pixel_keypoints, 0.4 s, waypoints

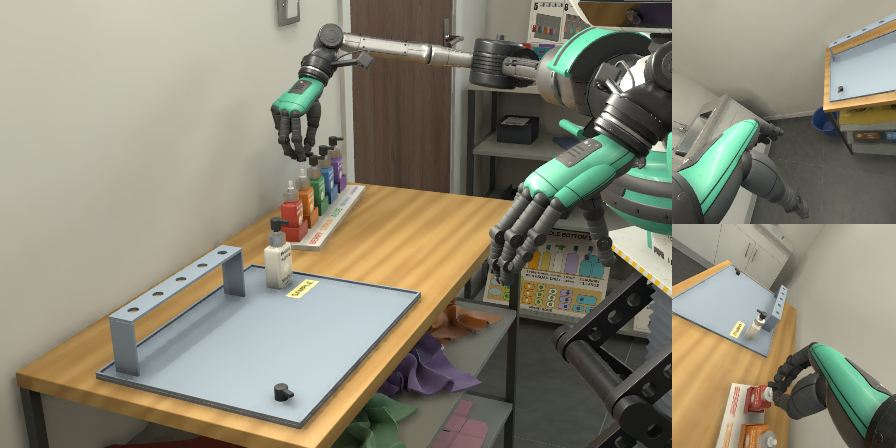R -65 -136 1693, 0 95 31, -60 25 -76, 10, tips 15 33 124, 24 57 126, 6 59 125, -10 42 56, -22 42 51. L 225 38 926, 3 94 34, 99 -9 14, 96, tips 15 12 123, 21 -106 124, 4 -106 125, -13 -107 122, -28 -104 102. Base. Camera 636, -3 -94 -34

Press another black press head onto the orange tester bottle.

R464300542468389538462391543t502516495i498490496m500492496r500500500l500500500 L721386500
